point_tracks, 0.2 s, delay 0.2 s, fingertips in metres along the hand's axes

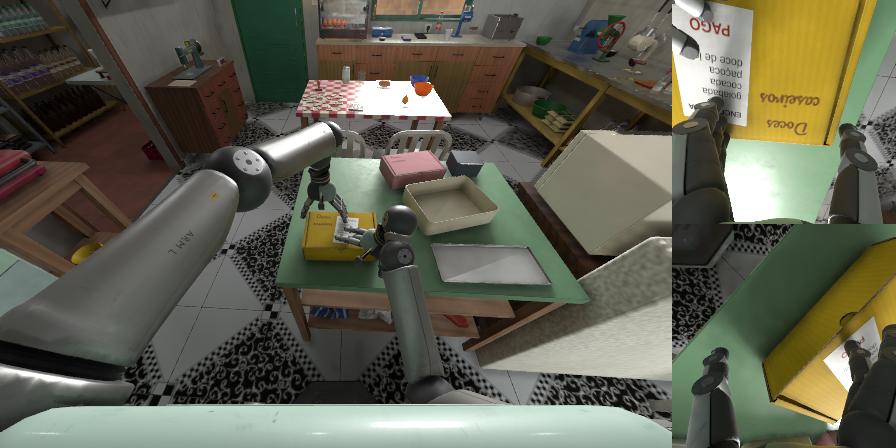R 89 104 708, -24 46 85, -71 -68 17, 126, tips 0 -76 145, 23 102 129, 0 78 145, -23 102 129. L -41 -32 790, 4 68 73, -100 0 5, 126, tips 0 76 145, 23 -74 146, 0 -74 147, -23 -74 147. Base. Head 0 49. Camera 661, 0 -66 -75
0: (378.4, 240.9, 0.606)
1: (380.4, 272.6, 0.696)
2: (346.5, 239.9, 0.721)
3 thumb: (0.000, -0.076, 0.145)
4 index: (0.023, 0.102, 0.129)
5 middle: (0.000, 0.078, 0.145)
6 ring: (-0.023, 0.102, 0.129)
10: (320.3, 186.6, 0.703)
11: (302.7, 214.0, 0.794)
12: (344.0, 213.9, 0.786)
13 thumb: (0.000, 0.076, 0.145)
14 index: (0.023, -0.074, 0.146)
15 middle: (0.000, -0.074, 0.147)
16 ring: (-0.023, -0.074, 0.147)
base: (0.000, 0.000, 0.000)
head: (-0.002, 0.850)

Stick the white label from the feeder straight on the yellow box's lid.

0: (379.6, 240.9, 0.609)
1: (381.6, 272.4, 0.698)
2: (348.6, 240.9, 0.725)
4 index: (0.023, 0.102, 0.130)
5 middle: (0.000, 0.066, 0.150)
10: (320.6, 188.0, 0.705)
11: (302.2, 215.0, 0.795)
12: (343.5, 215.4, 0.790)
13 thumb: (0.000, 0.075, 0.145)
15 middle: (0.000, -0.073, 0.147)
16 ring: (-0.023, -0.066, 0.149)
head: (0.000, 0.849)
